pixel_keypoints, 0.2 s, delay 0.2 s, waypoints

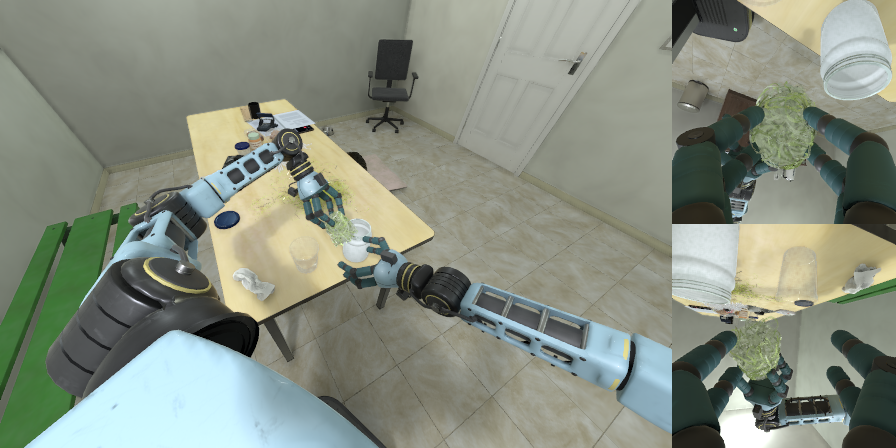R 55 84 575, -66 -17 73, -66 60 -45, 80, tips 19 -48 131, 19 48 131, -19 48 131, -19 -48 131. L -13 -17 631, 51 82 27, 51 -54 67, 32, tips 19 23 131, 19 -24 132, -19 -26 132, -19 25 132. Camera 682, 0 -69 -72

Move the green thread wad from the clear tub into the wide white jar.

R563573495534529498508572491t500500500i500500500m500500500r500500500 L488425490508477513502488531t500499500i500502499m500505499r500495499
